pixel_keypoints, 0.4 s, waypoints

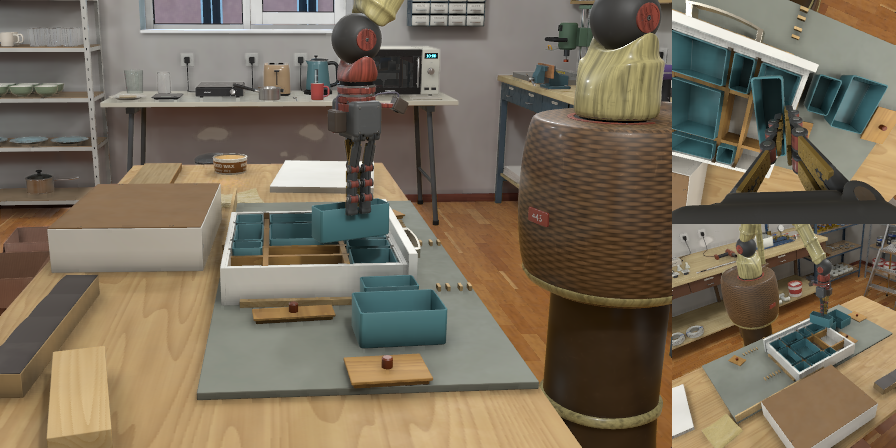R 35 -36 1354, 1 96 27, 43 24 -87, 2. Base. Camera 509, 0 -96 -27

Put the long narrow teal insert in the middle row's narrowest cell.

R467379564467474562468477565 B500500500
